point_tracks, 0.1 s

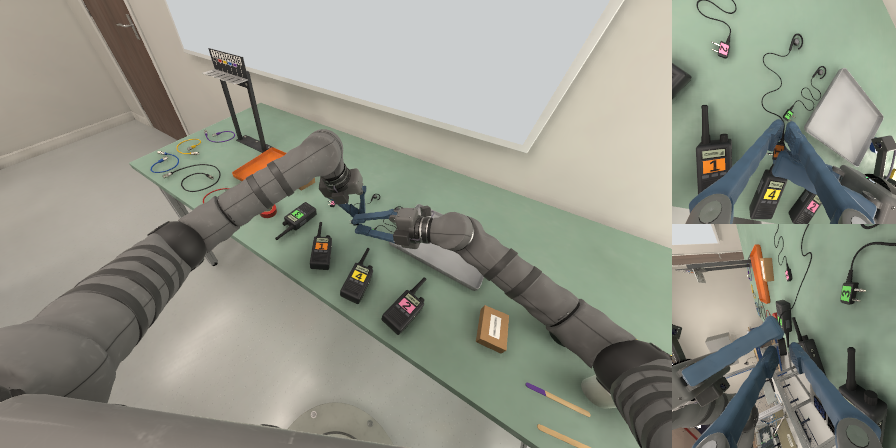R 64 1 703, -83 -8 56, 32 76 57, 18. L 64 -34 730, 38 46 80, 92 -9 -38, 3. Camera 625, 0 -67 -74
0: (400.4, 227.0, 0.636)
1: (356.4, 218.0, 0.692)
2: (360.1, 228.4, 0.714)
10: (342.6, 187.1, 0.634)
11: (361.3, 210.6, 0.726)
12: (353.6, 211.5, 0.735)

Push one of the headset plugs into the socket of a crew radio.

0: (400.4, 226.8, 0.635)
1: (357.3, 220.6, 0.697)
2: (359.3, 226.0, 0.708)
10: (342.5, 187.2, 0.634)
11: (361.2, 210.7, 0.726)
12: (353.6, 211.5, 0.735)
